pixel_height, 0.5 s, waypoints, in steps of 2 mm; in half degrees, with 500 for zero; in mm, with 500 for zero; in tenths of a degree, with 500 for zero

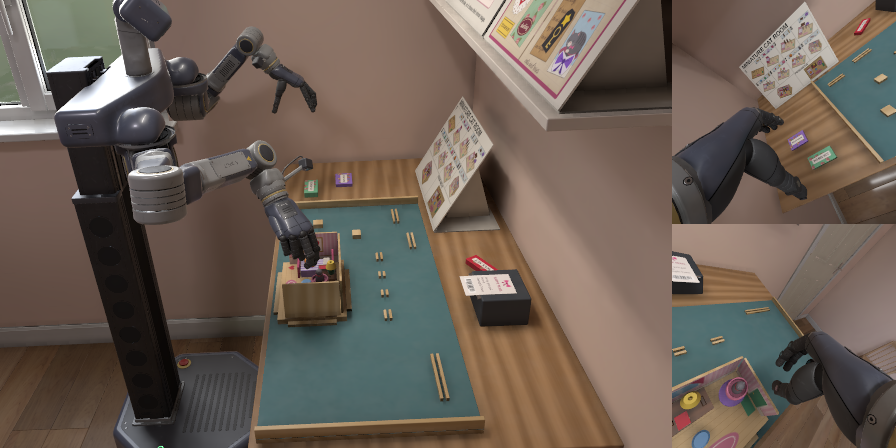R -97 711 1110, 12 99 -2, 53 -8 -84, 21, tips 15 29 125, 24 65 126, 7 65 125, -10 40 66, -21 39 60. L -157 607 1802, 0 100 0, -100 0 -2, 96, tips 15 12 123, 21 -106 124, 4 -106 125, -13 -107 122, -28 -104 102. Base. Camera 1697, -2 49 87, 100 4 0

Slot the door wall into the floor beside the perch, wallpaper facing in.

R303255498496440508501t500500500m500500500r500500500l500500500 L293108545500500500500 B500500500
